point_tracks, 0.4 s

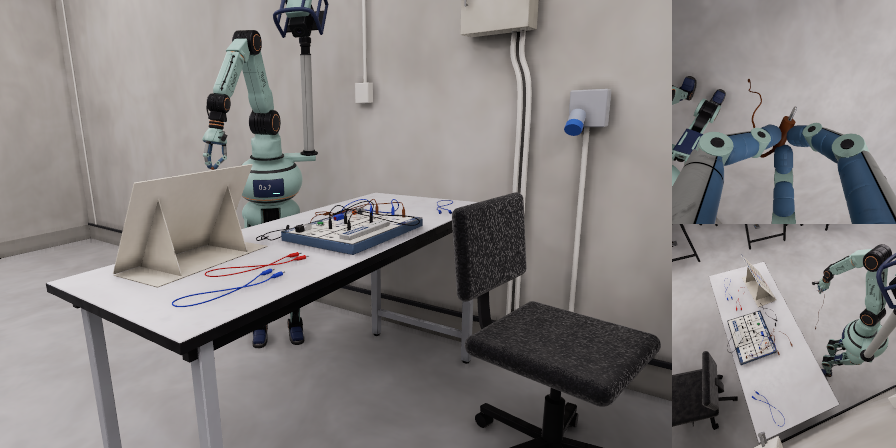R -503 -236 1963, -13 99 9, -98 -12 -13, 8, tips 0 -12 145, 9 6 145, -12 7 145. Base. Camera 1174, -3 -97 -23
0: (214.2, 135.1, 1.953)
1: (214.6, 165.3, 1.965)
2: (207.4, 164.3, 1.961)
3: (0.000, -0.012, 0.145)
4: (0.009, 0.006, 0.145)
5: (-0.012, 0.007, 0.145)
base: (0.000, 0.000, 0.000)

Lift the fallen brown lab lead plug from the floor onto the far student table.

0: (214.2, 135.0, 1.953)
1: (213.5, 165.1, 1.965)
2: (208.5, 164.4, 1.962)
3: (0.000, 0.004, 0.136)
4: (0.004, -0.007, 0.139)
5: (-0.007, -0.005, 0.140)
